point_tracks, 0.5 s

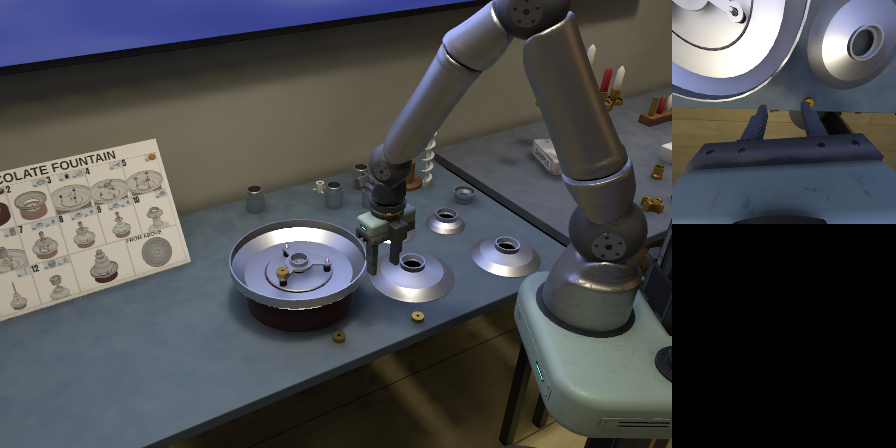R 94 78 1219, -2 84 55, 80 -32 50, 48. Base. Camera 874, 1 -84 -54
0: (385.9, 211.3, 1.153)
1: (369.1, 268.1, 1.202)
2: (395.0, 256.4, 1.236)
base: (0.000, 0.000, 0.000)

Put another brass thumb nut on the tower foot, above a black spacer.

0: (412.5, 239.3, 1.184)
1: (405.6, 298.0, 1.221)
2: (409.9, 277.8, 1.277)
